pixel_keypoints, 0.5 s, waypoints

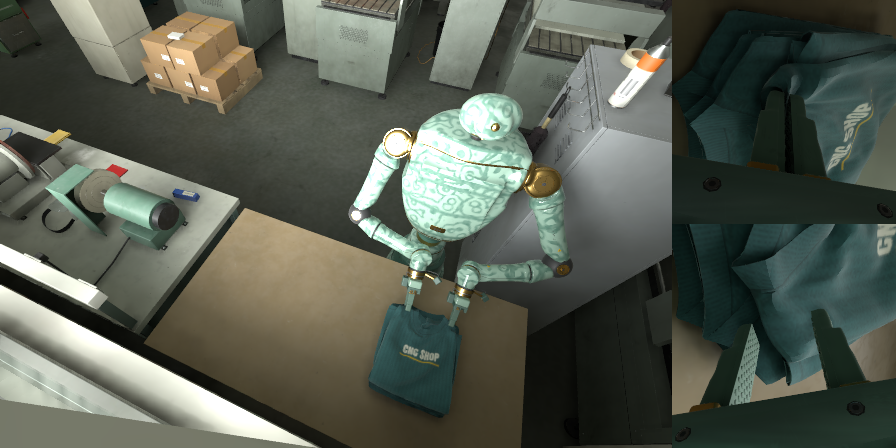R 286 323 1246, -20 96 18, -16 15 -98, 40. L 446 381 1210, -26 95 19, -26 12 -96, 2. Base. Camera 1283, 2 -58 -81

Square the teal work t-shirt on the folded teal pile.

R577581493569620489570628498 L624603500614646505613645495 B500500500
